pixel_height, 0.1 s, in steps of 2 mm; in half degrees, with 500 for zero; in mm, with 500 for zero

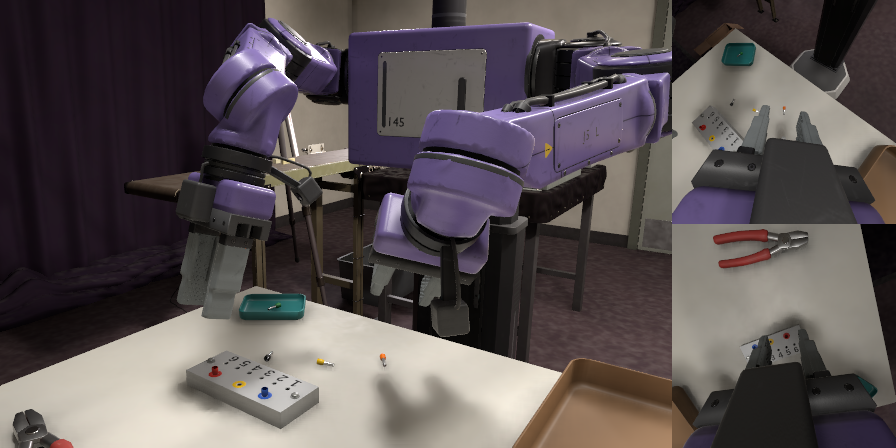R -133 210 539, -23 95 -21, -67 0 74, 40. L 69 200 557, -13 69 71, 97 22 -4, 40. Camera 1113, 0 24 97, 100 0 0

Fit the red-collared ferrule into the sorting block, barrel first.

done
